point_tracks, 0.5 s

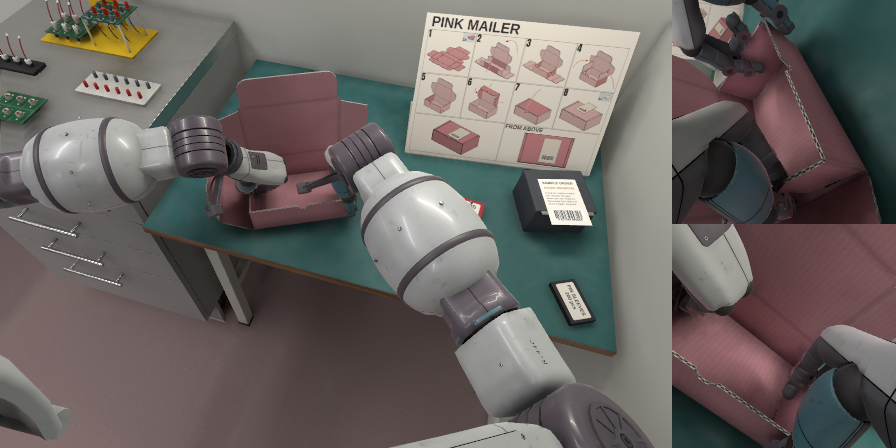R 21 -61 888, 11 56 82, -19 -80 57, 33, tips 21 20 154, 22 94 155, 9 54 92. L -170 -76 928, -28 23 93, -92 22 -33, 0, tips 19 -46 153, 25 -63 155, 9 -56 79. Base. Camera 740, 0 -58 -82
0: (339.7, 153.4, 0.790)
1: (348.0, 203.6, 0.873)
2: (342.7, 184.3, 0.904)
3: (0.021, 0.020, 0.154)
4: (0.022, 0.094, 0.155)
5: (0.009, 0.054, 0.092)
10: (263.7, 168.7, 0.817)
11: (252.1, 188.9, 0.925)
12: (261.2, 187.2, 0.932)
13: (0.019, -0.046, 0.153)
14: (0.025, -0.063, 0.155)
15: (0.009, -0.056, 0.079)
base: (0.000, 0.000, 0.000)

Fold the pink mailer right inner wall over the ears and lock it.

0: (337.3, 160.3, 0.809)
1: (346.2, 210.8, 0.887)
2: (340.8, 191.4, 0.921)
4: (0.020, 0.098, 0.154)
5: (0.008, 0.054, 0.093)
10: (264.5, 176.8, 0.835)
11: (251.6, 196.7, 0.941)
12: (260.5, 195.2, 0.949)
13: (0.025, -0.075, 0.141)
14: (0.031, -0.035, 0.141)
15: (0.009, -0.055, 0.079)
